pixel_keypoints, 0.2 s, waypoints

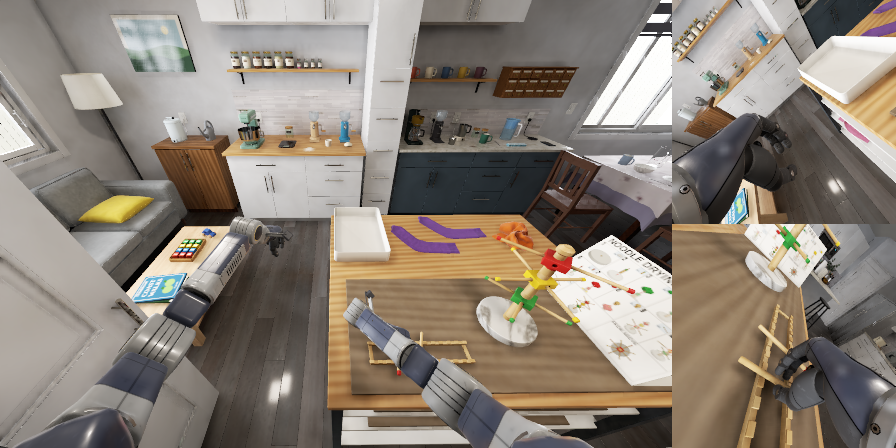R 211 424 761, 16 83 53, 97 -5 -22, 13, tips 15 33 124, 24 61 125, 6 61 125, -10 40 67, -21 39 59. L -215 94 832, 0 74 68, -10 67 -73, 26, tips 15 -26 124, 24 -67 125, 6 -67 125, -10 -40 66, -22 -39 60. Base. Head 0 37. Camera 1712, 0 -79 -61

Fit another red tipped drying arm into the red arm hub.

R559654505554685507567686504t500500500i500500500m500500500r500500500l499500499 L435501500440541505443531495t500500500i500500500m500500500r500500500l500500500 B500500500
